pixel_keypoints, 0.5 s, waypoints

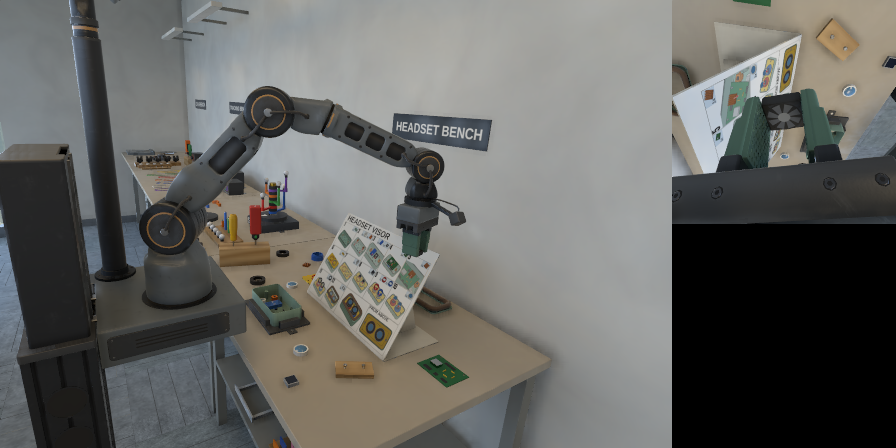R 180 53 899, -4 96 29, -66 19 -73, 29. Base. Camera 610, 5 -96 -29

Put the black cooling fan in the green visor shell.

R583457501583531498573537504 B434500500
